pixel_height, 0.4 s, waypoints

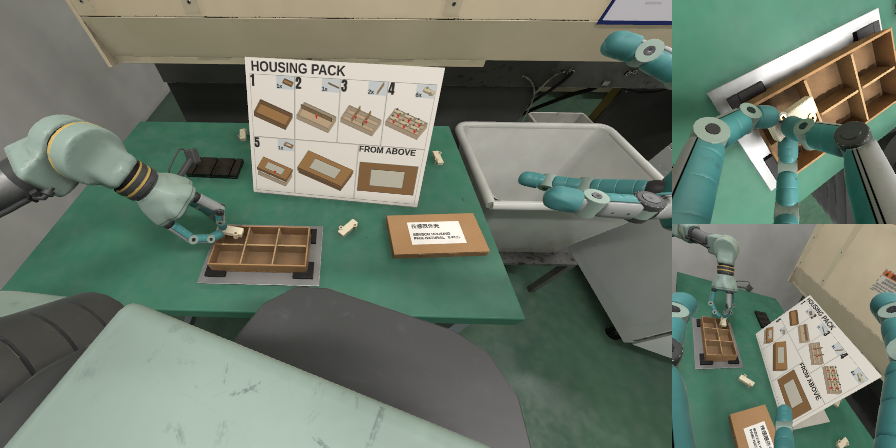R 219 155 206, -86 7 50, 51 4 86, 142, tips 0 -82 147, 71 41 147, -71 41 147. L -241 436 315, 45 89 10, 88 -46 8, 8, tips 0 6 143, 15 -5 146, -14 -4 145. Base. Head 19 53. Camera 502, 0 81 59, 100 0 0

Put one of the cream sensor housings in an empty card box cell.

R566145347500500500500 L221226064502497517492t500496497i482506491m516504492
